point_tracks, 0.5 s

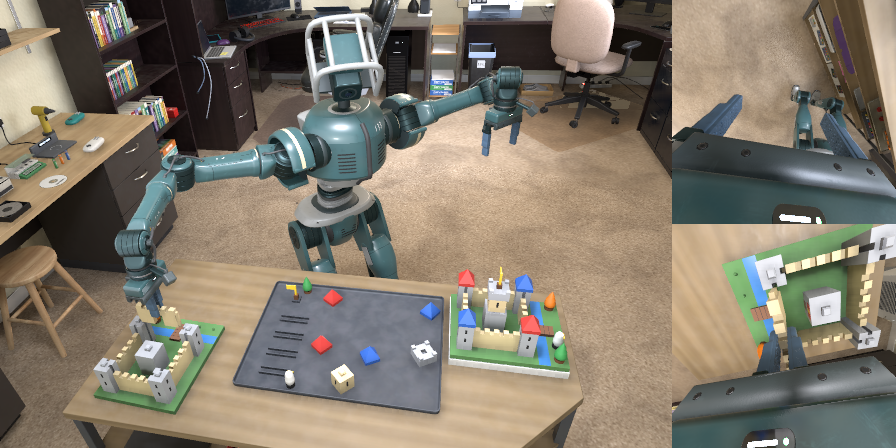R -447 214 1242, 5 82 57, -25 56 -79, 11. L 497 -237 1510, 6 82 57, -83 35 -42, 110. Base. Camera 1006, -5 -82 -57
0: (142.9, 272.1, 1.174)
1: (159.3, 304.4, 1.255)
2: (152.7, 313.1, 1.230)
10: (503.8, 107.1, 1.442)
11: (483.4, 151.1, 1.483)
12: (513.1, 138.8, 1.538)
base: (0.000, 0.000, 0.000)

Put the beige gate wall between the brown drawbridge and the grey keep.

0: (145.5, 275.8, 1.178)
1: (160.6, 309.3, 1.255)
2: (156.3, 315.1, 1.239)
10: (503.8, 107.1, 1.442)
11: (483.3, 151.0, 1.483)
12: (513.1, 138.7, 1.538)
